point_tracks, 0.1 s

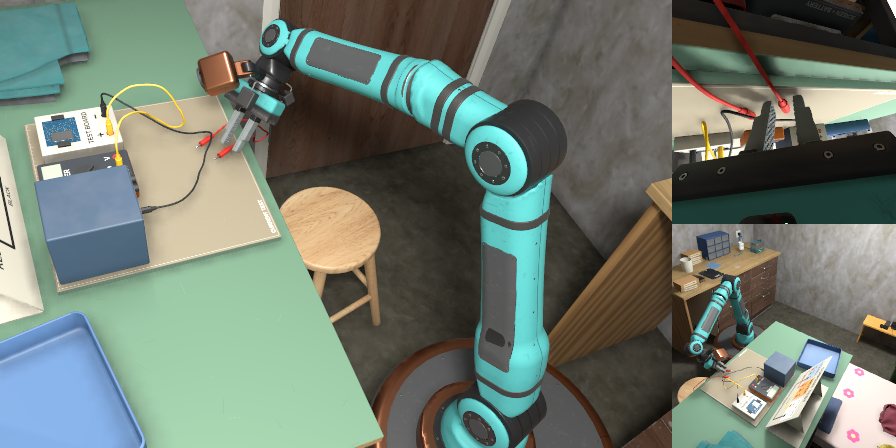R -212 -167 1339, -50 85 16, 80 53 -28, 22. Camera 986, 14 -62 -77
0: (259.8, 89.9, 1.320)
1: (223.7, 136.5, 1.345)
2: (239.3, 146.7, 1.333)

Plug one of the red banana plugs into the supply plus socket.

0: (256.0, 93.6, 1.314)
1: (219.3, 140.0, 1.339)
2: (234.9, 150.3, 1.327)
